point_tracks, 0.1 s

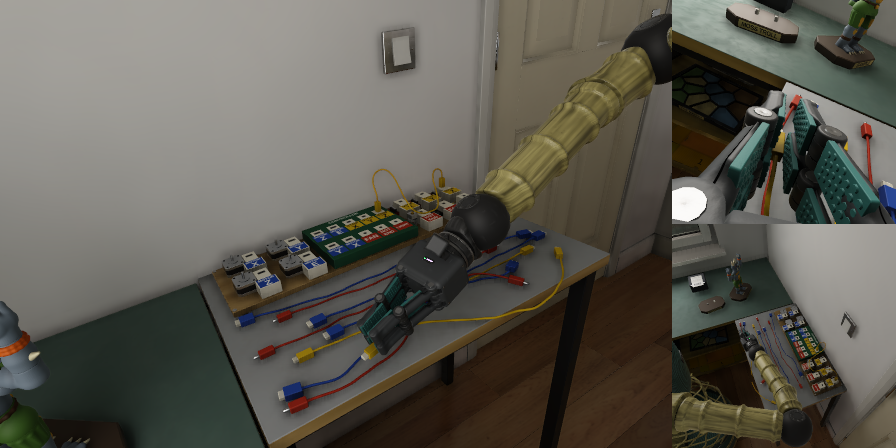R 58 146 544, -70 65 -29, -61 -34 72, 10. Base. Camera 1174, -11 -88 -46
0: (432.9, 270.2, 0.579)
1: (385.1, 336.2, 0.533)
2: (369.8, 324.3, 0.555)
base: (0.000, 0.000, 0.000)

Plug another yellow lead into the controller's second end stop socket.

0: (423.8, 248.2, 0.583)
1: (379.5, 315.9, 0.542)
2: (368.8, 308.9, 0.556)
